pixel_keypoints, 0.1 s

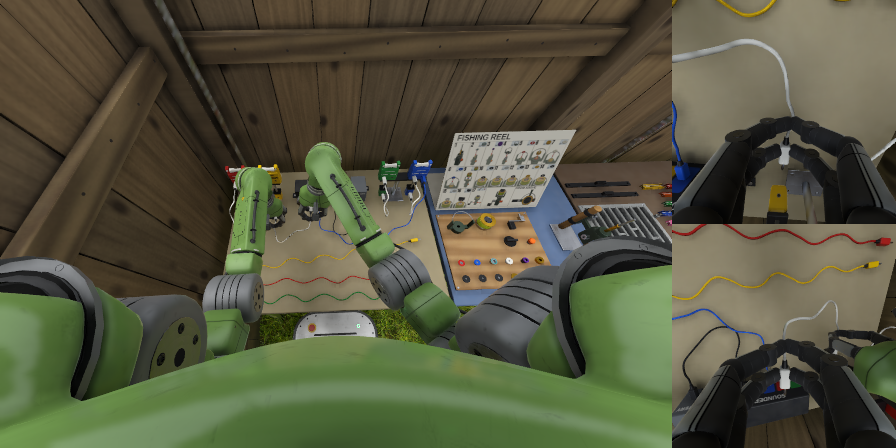R -82 -35 750, -21 44 87, -98 -6 -21, 0, tips 19 -2 145, 18 6 147, -18 11 146, -18 -10 146. L -224 -11 848, 0 41 91, -99 10 -5, 0, tips 18 12 144, 18 3 143, -18 -9 145, -18 13 145. Base. Camera 813, 0 -45 -89

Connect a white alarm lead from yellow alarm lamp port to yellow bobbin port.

R479450512477481510471481510t500537470i500448447m500450454r500551454 L432469510437493508442492508t500466475i500543455m500549456r500449456 B527500501
